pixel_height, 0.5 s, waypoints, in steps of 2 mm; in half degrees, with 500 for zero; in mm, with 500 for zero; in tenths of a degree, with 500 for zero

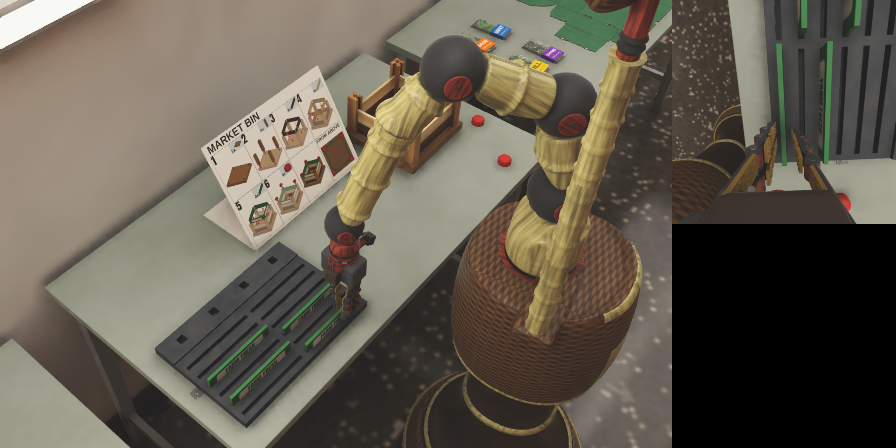R 14 1429 1029, 0 100 0, -77 0 64, 24. Base. Camera 2306, 0 75 67, 100 0 0

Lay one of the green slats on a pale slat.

R342306434500500500476
